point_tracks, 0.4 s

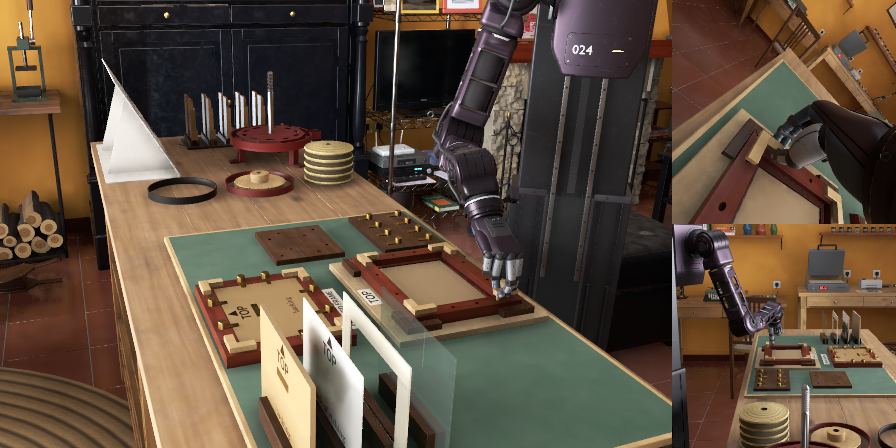R 270 104 1167, -3 95 30, 34 29 -89, 9, tips 12 27 105, 20 49 106, 6 49 106, -8 36 47, -18 35 43. Base. Camera 568, 2 -94 -35
0: (508.1, 216.6, 1.131)
1: (495.4, 283.6, 1.180)
2: (505.1, 290.3, 1.154)
3: (0.012, 0.027, 0.105)
4: (0.020, 0.049, 0.106)
5: (0.006, 0.049, 0.106)
6: (-0.008, 0.036, 0.047)
7: (-0.018, 0.035, 0.043)
base: (0.000, 0.000, 0.000)

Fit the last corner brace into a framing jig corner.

0: (507.4, 221.8, 1.133)
1: (496.2, 289.4, 1.179)
2: (502.8, 294.1, 1.161)
3: (0.013, 0.042, 0.101)
4: (0.019, 0.042, 0.104)
5: (0.005, 0.040, 0.102)
6: (-0.008, 0.036, 0.046)
